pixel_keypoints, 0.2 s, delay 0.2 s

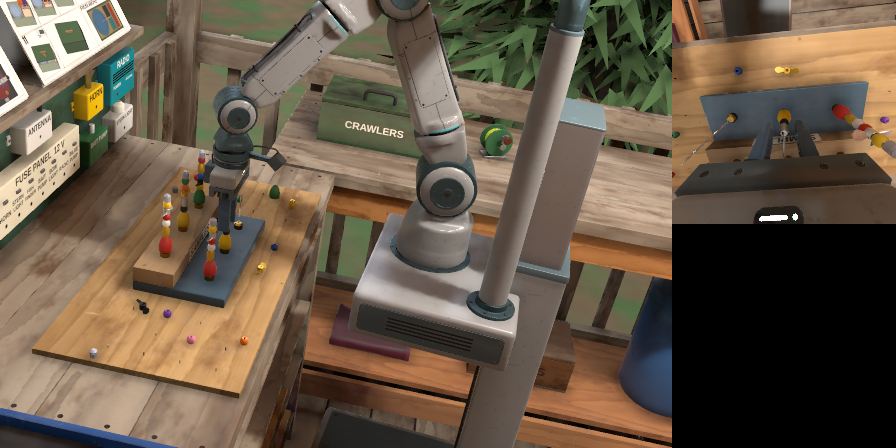R -207 -7 1539, -13 87 48, -16 46 -87, 30. Base. Camera 865, 14 -87 -48

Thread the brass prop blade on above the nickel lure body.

R395400496394477495388493498 B500500500
